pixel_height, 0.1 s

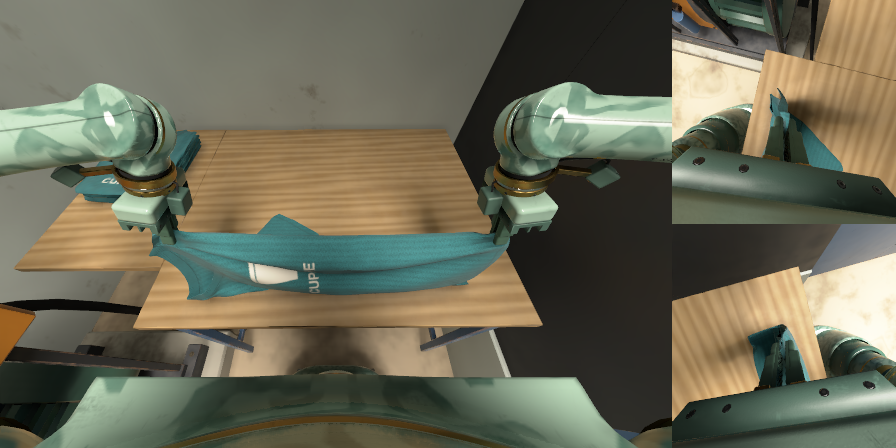R 302 352 221, 26 95 -15, -5 -14 -99, 6. L -308 353 222, -27 95 -15, -5 15 99, 4. Base. Head 0 55. Camera 565, 0 82 57, 100 0 0

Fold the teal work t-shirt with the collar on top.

R487228193497501504501 L180229191498499496496
